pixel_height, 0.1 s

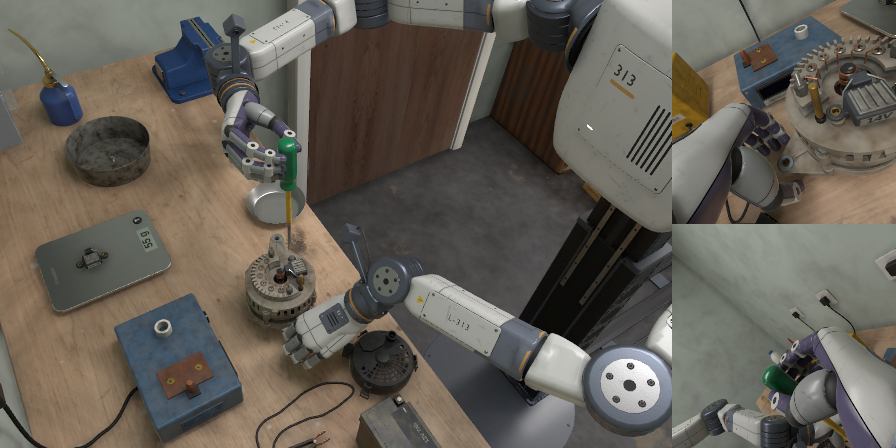R -35 540 575, 82 4 -57, -56 -6 -82, 19, tips 16 33 123, 20 68 126, 4 67 125, -13 65 123, -28 64 109. L 8 862 470, -14 96 24, 86 0 51, 44, tips 15 -17 124, 21 -76 125, 4 -76 125, -12 -76 122, -28 -79 109. Base. Camera 914, 5 77 64, 100 -6 0

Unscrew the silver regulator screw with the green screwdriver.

R287151375499538500485t501525490i500486496m500491497r501495499 L309334052500500500499t500500500m500499500r500500500l500500500 B500500500
